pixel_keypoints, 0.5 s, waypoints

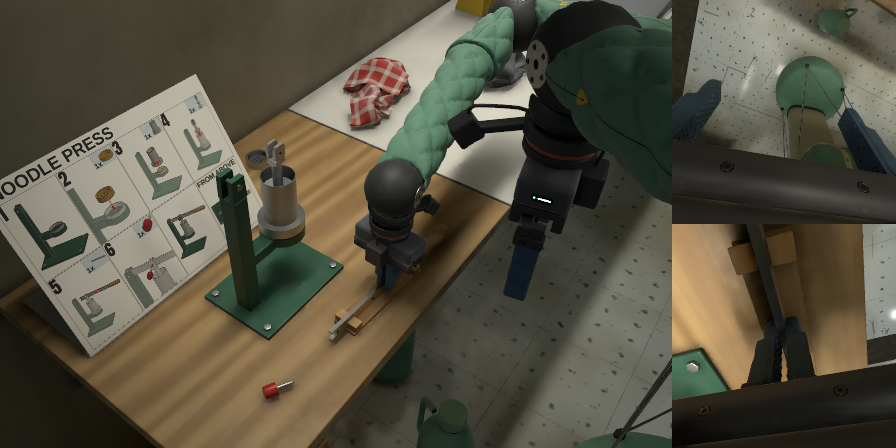R 87 99 1068, 0 73 68, 76 44 -48, 7. L 197 23 629, 1 73 68, 42 -62 66, 110. Base. Camera 821, 0 -73 -68

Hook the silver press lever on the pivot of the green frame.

R553490482544563482554571485 L719389500 B500500500
